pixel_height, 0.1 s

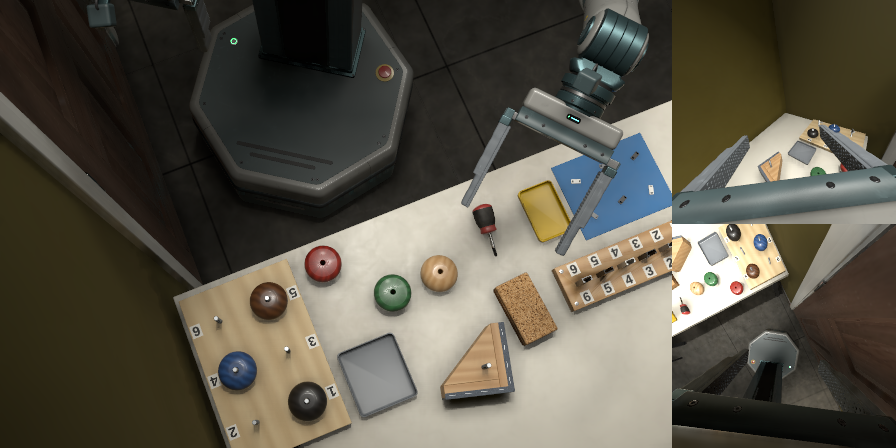R -247 976 497, 0 100 0, -98 0 22, 128. L 233 1053 254, -44 37 -81, -88 -1 47, 128. Camera 1404, -1 97 23, 100 1 0

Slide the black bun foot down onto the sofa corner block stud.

R152028427 L479252321517502489500
